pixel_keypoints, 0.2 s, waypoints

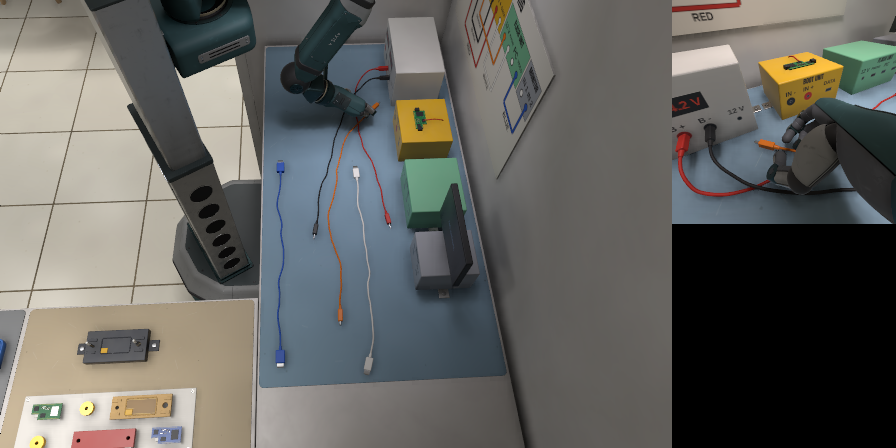R 76 -330 1358, 39 -15 91, 76 61 -22, 8, tips 18 31 107, 18 63 108, 6 44 74. Base. Camera 1076, 1 -47 -88

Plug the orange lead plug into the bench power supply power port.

R511315498523321499529326500t500500500i500500500m500500500 B500500500
